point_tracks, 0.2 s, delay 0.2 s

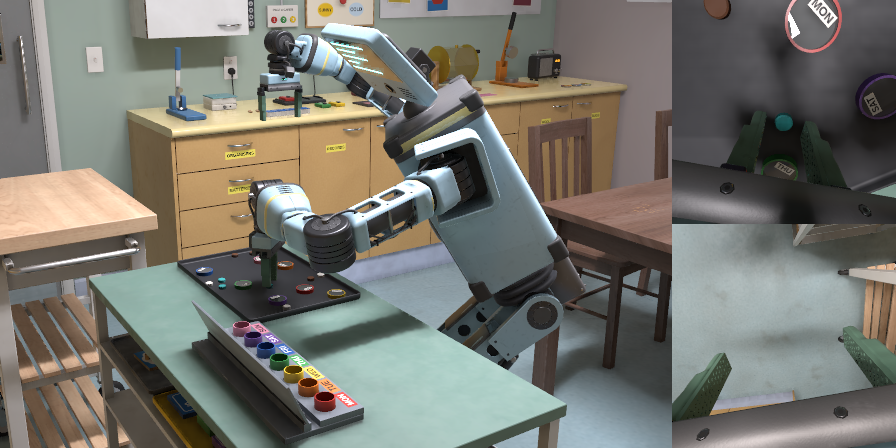R -164 -322 2298, -1 96 29, -80 17 -57, 110. L -159 131 1869, -1 96 29, -23 28 -93, 35. Base. Camera 702, 0 -96 -29
0: (278.9, 72.6, 2.263)
1: (297.8, 111.9, 2.335)
2: (260.7, 115.8, 2.261)
10: (267.7, 229.8, 1.834)
11: (264.9, 281.6, 1.843)
12: (272.2, 273.6, 1.894)
base: (0.000, 0.000, 0.000)

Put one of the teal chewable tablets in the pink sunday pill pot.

10: (267.8, 234.3, 1.837)
11: (265.0, 285.9, 1.846)
12: (272.2, 277.9, 1.898)
